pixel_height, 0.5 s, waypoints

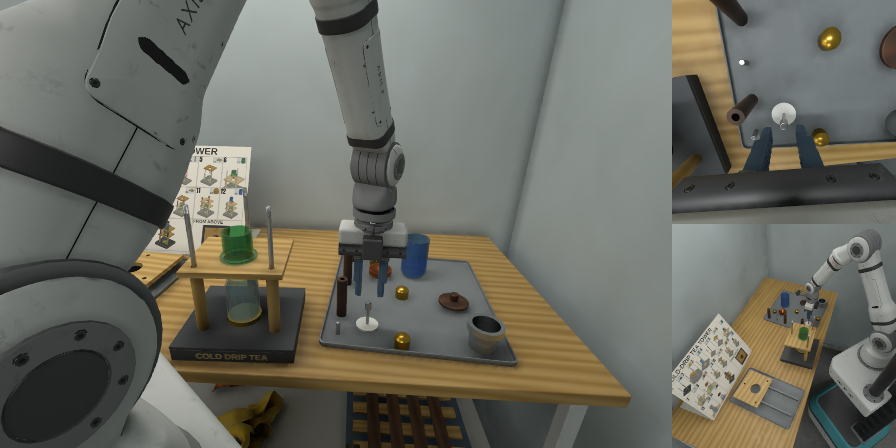R 66 327 524, 0 100 0, 99 0 -10, 28. Base. Camera 414, 1 37 93, 100 -2 0

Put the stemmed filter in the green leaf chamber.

R367301056501501500500 B500500500
